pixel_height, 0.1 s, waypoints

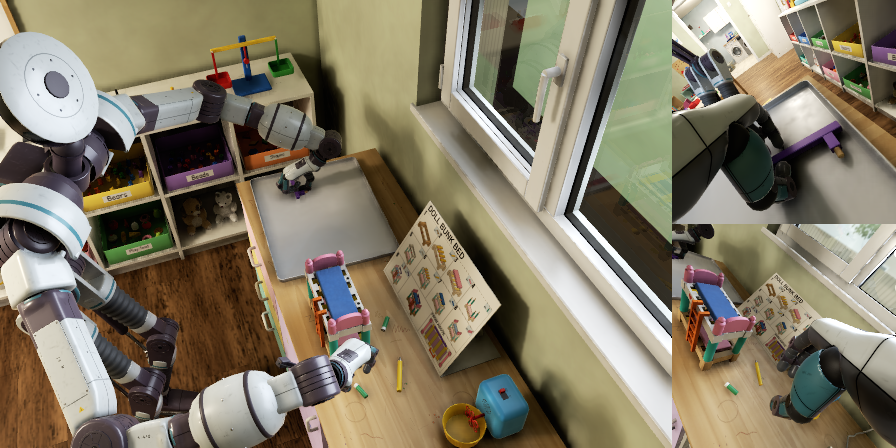R -16 1290 774, 9 99 12, 62 -15 77, 40, tips 22 28 153, 33 88 154, 9 88 154. L -224 1561 1712, -11 99 -2, 95 11 28, 12, tips 24 -36 132, 26 -82 136, 9 -54 93. Base. Camera 1564, -3 71 70, 100 5 0

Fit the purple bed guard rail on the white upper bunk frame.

R354374274500500501501t501500500i500500500m500500500 L294192000498499500495t500498502i500506500m500500500 B500499500
